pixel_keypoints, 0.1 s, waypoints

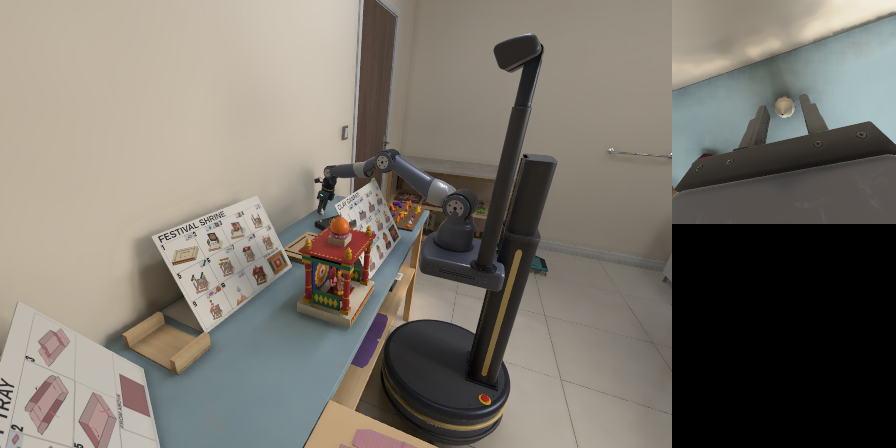R -79 -80 1724, -27 84 47, 42 -34 84, 44. Base. Camera 632, 3 -92 -39

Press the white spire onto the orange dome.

R490452503482484503487477503 B500500500
